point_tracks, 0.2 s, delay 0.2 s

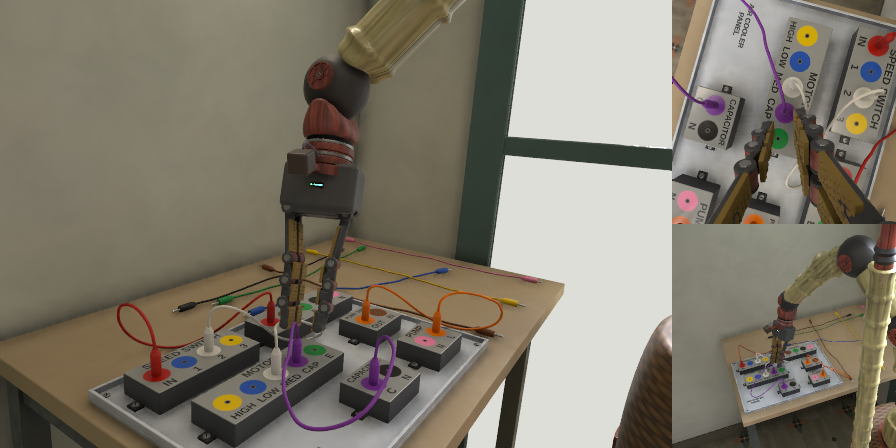R -35 106 580, -13 99 -8, -96 -10 26, 22. Camera 316, 6 -97 -22
0: (318.7, 212.3, 0.590)
1: (322.0, 314.5, 0.575)
2: (288.7, 309.1, 0.586)

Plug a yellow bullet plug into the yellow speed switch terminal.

0: (320.2, 143.9, 0.599)
1: (329.7, 242.4, 0.604)
2: (296.8, 239.3, 0.611)
